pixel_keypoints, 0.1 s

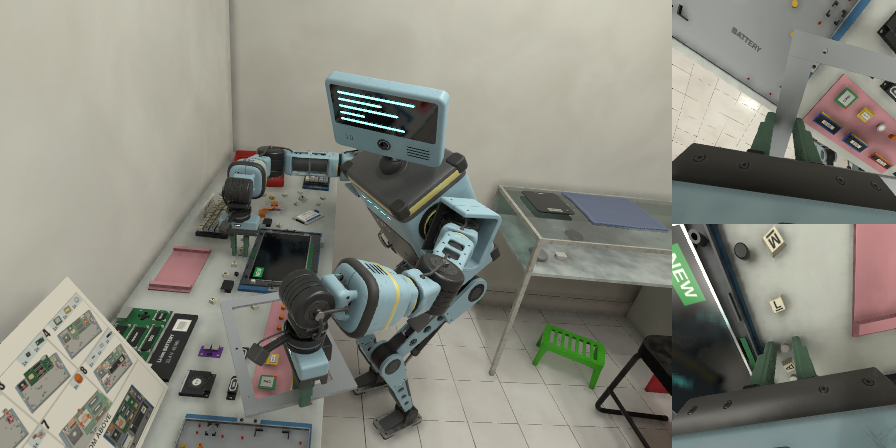R -293 85 1315, -9 87 48, -100 -9 -2, 23. L -61 297 762, -7 88 48, -36 -47 81, 26. Base. Camera 742, 9 -87 -48

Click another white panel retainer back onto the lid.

R403489500407540500401540500 L468673500463741487467754514 B500500500
